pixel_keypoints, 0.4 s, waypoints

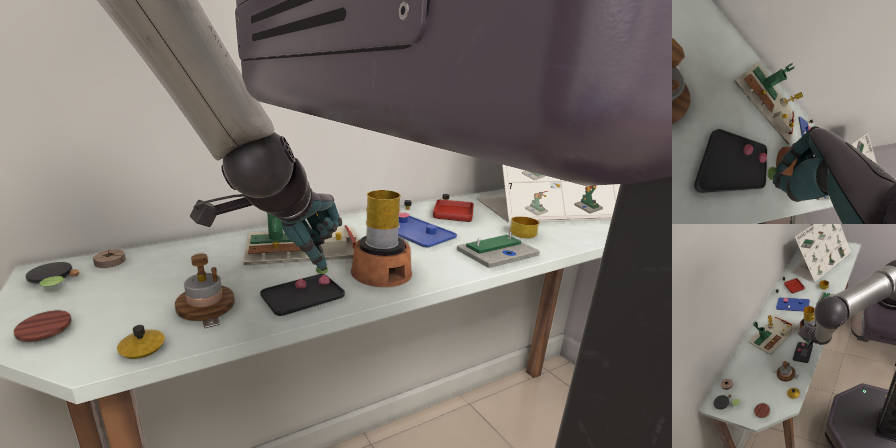R -24 55 647, 39 81 43, -4 -45 89, 0, tips 16 39 125, 17 55 125, 6 44 72, -10 40 64, -22 39 58. Base. Camera 352, 0 -93 -36

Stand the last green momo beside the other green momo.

R506309521535417522533412521t501502499i500498499m500500500r500500500l500500500
